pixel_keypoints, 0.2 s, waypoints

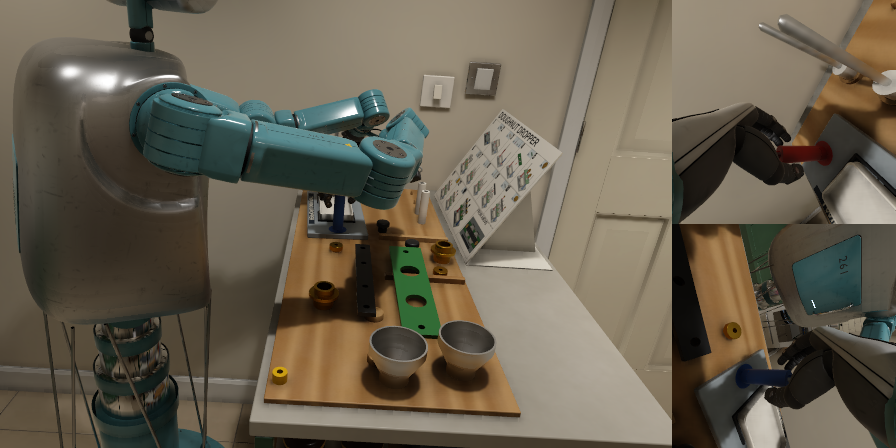R 10 -54 1186, -22 61 76, -93 9 -35, 40, tips 15 20 124, 21 75 125, 4 74 126. L 0 -159 1419, -51 78 35, 1 41 -91, 40, tips 15 -19 124, 21 -73 126, 4 -76 125. Base. Camera 532, 7 -91 -41

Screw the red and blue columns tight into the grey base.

R517410501515463500492465502t500503500i500499500m500498500 L523356500499416503499407498t500497500i500502500m500502500 B500500500
